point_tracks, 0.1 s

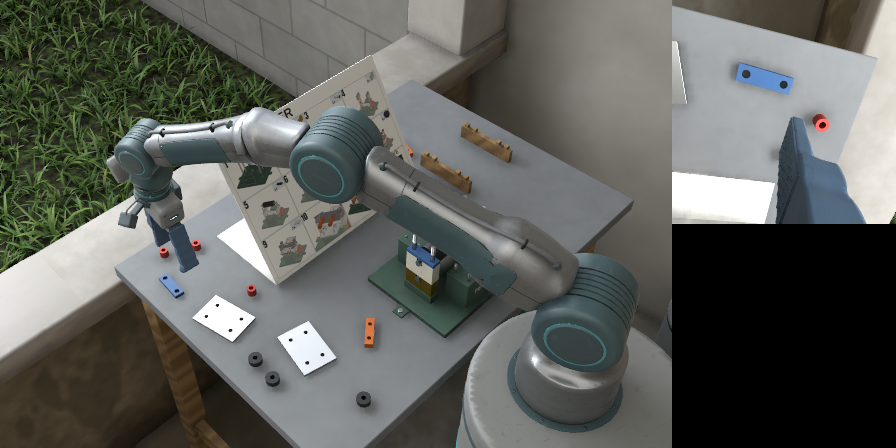R -325 30 1492, -3 63 78, -65 -61 46, 76. Base. Camera 1189, -3 -70 -72
0: (154.8, 197.8, 1.399)
1: (177.9, 254.7, 1.470)
2: (150.4, 223.6, 1.514)
base: (0.000, 0.000, 0.000)

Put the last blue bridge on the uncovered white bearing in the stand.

0: (146.2, 214.0, 1.431)
1: (168.4, 269.1, 1.503)
2: (142.1, 237.7, 1.547)
